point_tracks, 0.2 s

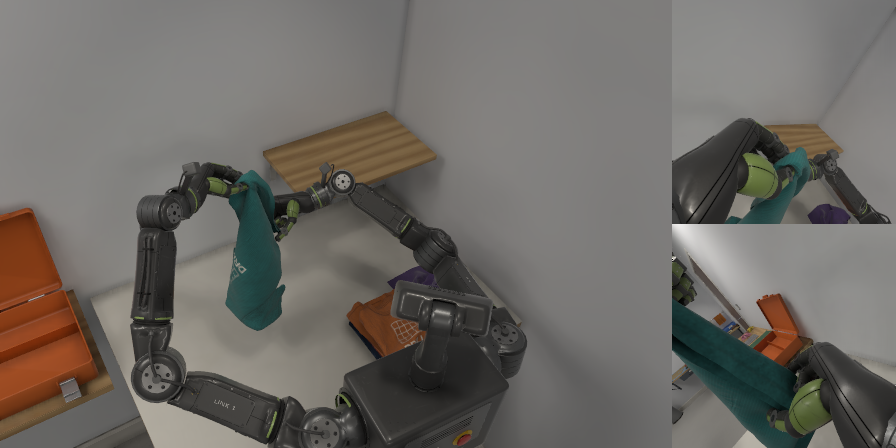R -162 20 1499, -41 83 -38, -91 -32 27, 25, tips 14 19 125, 15 75 125, 6 43 74, -10 40 66, -22 39 59. L -199 -82 1316, 79 13 60, 34 72 -60, 0, tips 17 -44 122, 21 -59 125, 4 -58 125, -12 -53 122, -27 -55 109. Base. Camera 1429, 5 -72 -70
0: (289.3, 191.0, 1.545)
1: (276.0, 234.2, 1.493)
2: (259.6, 228.2, 1.505)
3: (0.014, 0.019, 0.125)
4: (0.015, 0.075, 0.125)
5: (0.006, 0.043, 0.074)
6: (-0.010, 0.040, 0.066)
7: (-0.022, 0.039, 0.059)
10: (188.6, 174.7, 1.244)
11: (242.6, 187.7, 1.310)
12: (240.2, 181.2, 1.322)
13: (0.017, -0.044, 0.122)
14: (0.021, -0.059, 0.125)
15: (0.004, -0.058, 0.125)
16: (-0.012, -0.053, 0.122)
17: (-0.027, -0.055, 0.109)
base: (0.000, 0.000, 0.000)

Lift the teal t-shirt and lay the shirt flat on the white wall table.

0: (290.8, 189.3, 1.547)
1: (277.8, 232.4, 1.495)
2: (261.1, 226.3, 1.507)
3: (0.014, 0.018, 0.125)
5: (0.006, 0.043, 0.073)
7: (-0.021, 0.039, 0.059)
10: (188.6, 174.6, 1.244)
11: (242.6, 187.7, 1.309)
12: (240.2, 181.1, 1.322)
13: (0.017, -0.056, 0.117)
14: (0.021, -0.048, 0.121)
15: (0.004, -0.053, 0.123)
17: (-0.027, -0.056, 0.109)
